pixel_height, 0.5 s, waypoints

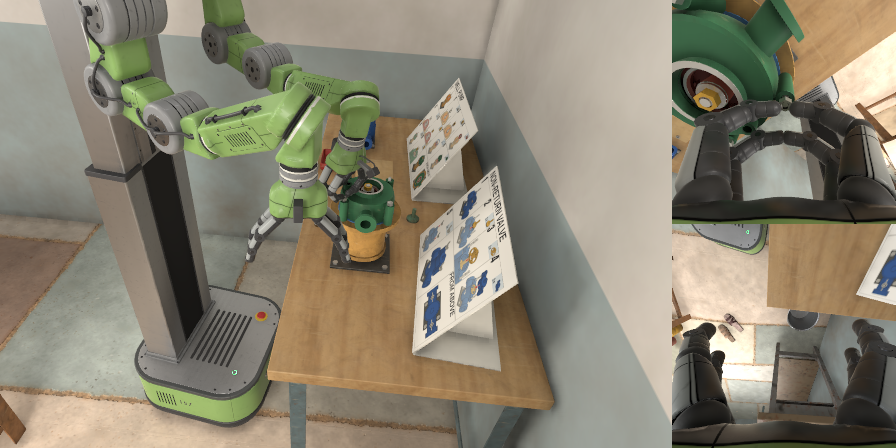R -40 529 586, 0 100 -1, 100 0 5, 126, tips 18 -82 142, 18 82 142, -18 82 142, -18 -82 142. L 38 620 899, -11 99 12, -73 0 -68, 8, tips 19 12 130, 18 -11 130, -18 -6 130, -18 6 130. Base. Camera 836, 3 62 78, 100 -5 0

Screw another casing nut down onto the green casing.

R298250307500500500500t500499500i500500500m500500500r500500500 L341192216501556500492t500497498i500503498m500503498r500497498 B500500500
